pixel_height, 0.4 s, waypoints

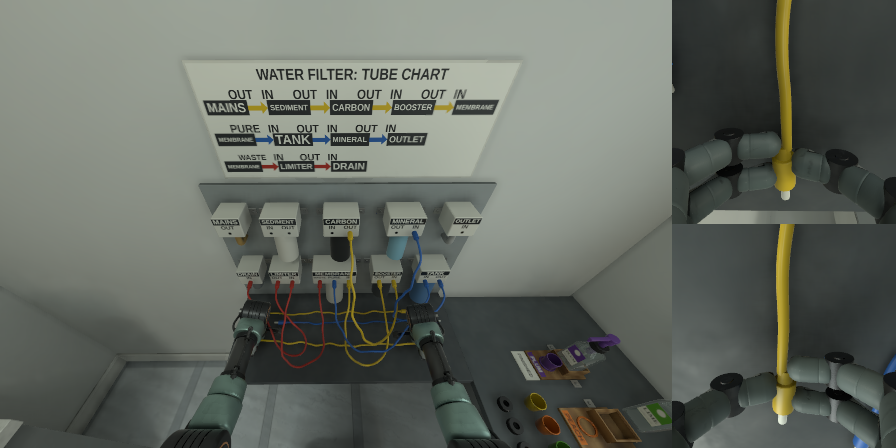R 291 845 321, 22 97 7, -11 -4 99, 6, tips 0 -12 129, 12 10 130, -12 12 131. L -281 846 333, -22 97 7, -12 4 -99, 6, tips 0 13 129, 12 -10 130, -12 -11 131. Base. Head 0 41. Camera 861, 0 66 75, 100 0 0

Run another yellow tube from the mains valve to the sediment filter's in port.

R424371019499500500494t500516489i500486492m500485492 L249370018499499500494t500481486i500515491m500518489 B500500500 E500501
